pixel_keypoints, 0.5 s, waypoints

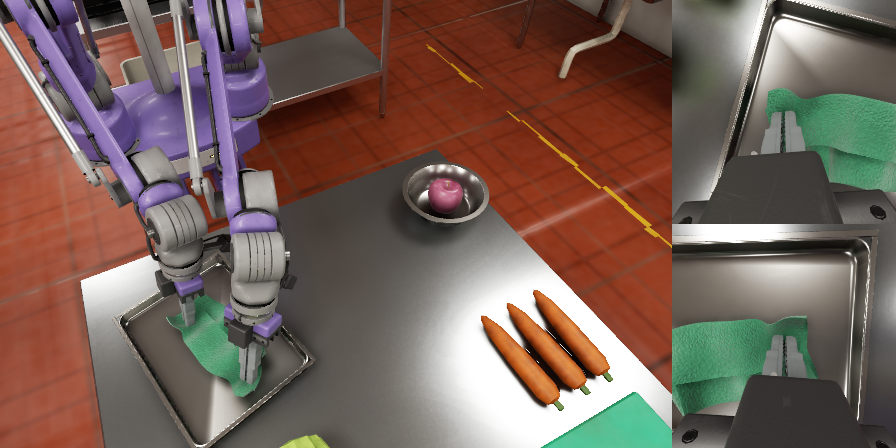R -268 169 858, -14 72 68, -55 -63 55, 2. L -145 249 784, -14 85 50, -88 -34 33, 2. Camera 1576, -4 -64 -77

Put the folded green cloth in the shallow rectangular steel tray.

R348577498357649496352631500 L413640503403715504417726501
